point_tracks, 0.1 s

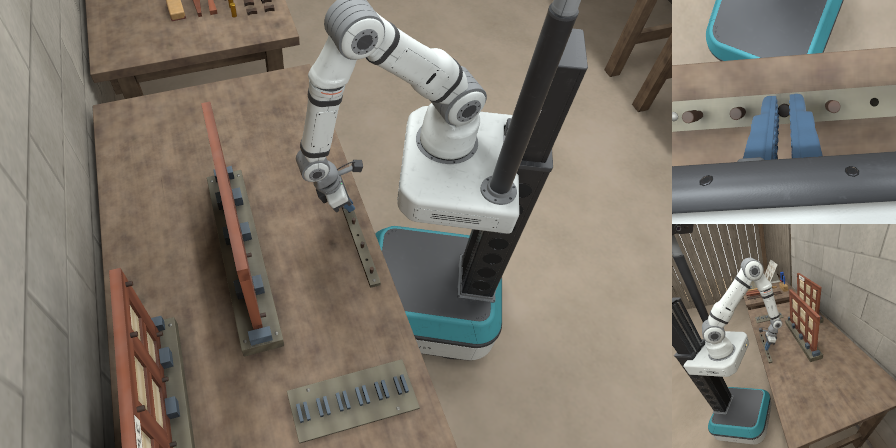R 36 -52 1599, 41 42 81, 28 79 -55, 9. Base. Camera 1334, 0 -57 -82
0: (329.7, 182.9, 1.502)
1: (346.6, 199.8, 1.607)
2: (349.7, 208.0, 1.591)
base: (0.000, 0.000, 0.000)

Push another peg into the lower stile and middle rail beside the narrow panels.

0: (329.6, 177.3, 1.483)
1: (347.2, 196.0, 1.586)
2: (349.3, 201.7, 1.575)
